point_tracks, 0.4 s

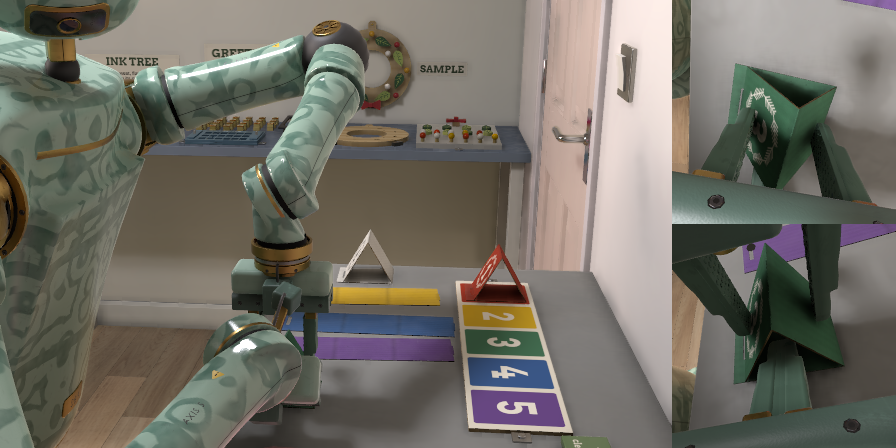R -67 194 1062, 6 30 95, 100 3 -7, 0. L -60 163 1080, 1 96 29, 99 2 -10, 47. Base. Camera 1200, 0 -96 -29
0: (263.8, 375.5, 0.947)
1: (268.9, 390.3, 1.062)
2: (286.0, 391.0, 1.061)
10: (281.5, 265.1, 1.046)
11: (312.1, 362.5, 1.077)
12: (255.7, 360.3, 1.084)
base: (0.000, 0.000, 0.000)

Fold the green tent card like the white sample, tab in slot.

0: (265.7, 376.4, 0.949)
1: (270.3, 392.2, 1.063)
2: (287.5, 393.0, 1.062)
10: (281.7, 260.1, 1.043)
11: (331.7, 358.7, 1.071)
12: (237.8, 353.8, 1.086)
